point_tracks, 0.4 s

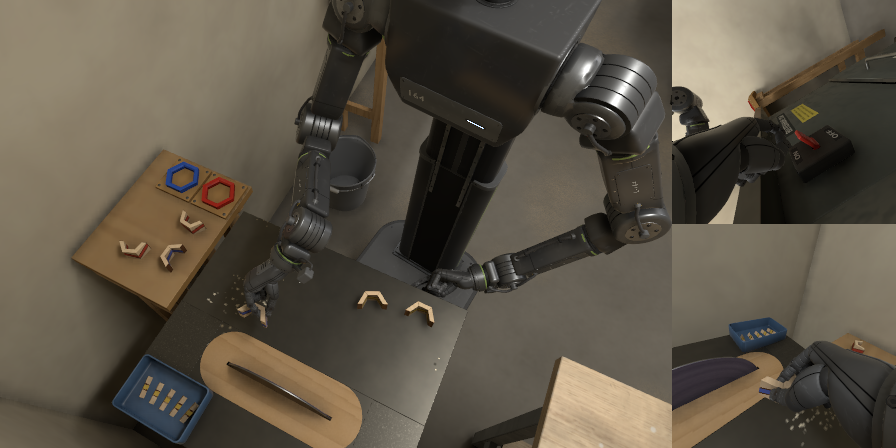R -145 174 922, 1 86 50, -100 4 -5, 0, tips 15 32 105, 15 48 105, 6 38 52, -9 36 47, -18 35 43. L 218 186 1103, -66 75 -10, 72 59 -35, 0, tips 28 -65 79, 24 -92 102, 4 -33 53, -8 -31 49, -19 -31 46. Base. Camera 1878, -2 -49 -87
0: (256.6, 260.6, 0.861)
1: (267.6, 309.7, 0.923)
2: (257.5, 310.2, 0.922)
3: (0.015, 0.032, 0.105)
4: (0.015, 0.048, 0.105)
5: (0.006, 0.038, 0.052)
6: (-0.009, 0.036, 0.047)
7: (-0.018, 0.035, 0.043)
10: (458.0, 263.1, 1.115)
11: (429.5, 303.8, 1.099)
12: (422.9, 298.3, 1.106)
13: (0.028, -0.065, 0.079)
14: (0.024, -0.092, 0.102)
15: (0.004, -0.033, 0.053)
16: (-0.008, -0.031, 0.049)
17: (-0.019, -0.031, 0.046)
base: (0.000, 0.000, 0.000)

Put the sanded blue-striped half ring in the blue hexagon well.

0: (220.3, 221.0, 0.904)
1: (232.4, 270.4, 0.965)
2: (222.7, 270.7, 0.964)
3: (0.018, 0.048, 0.099)
4: (0.016, 0.033, 0.099)
6: (-0.009, 0.035, 0.047)
10: (458.0, 263.0, 1.115)
11: (429.5, 303.7, 1.100)
12: (422.9, 298.2, 1.107)
13: (0.028, -0.066, 0.079)
16: (-0.008, -0.032, 0.049)
17: (-0.018, -0.031, 0.046)
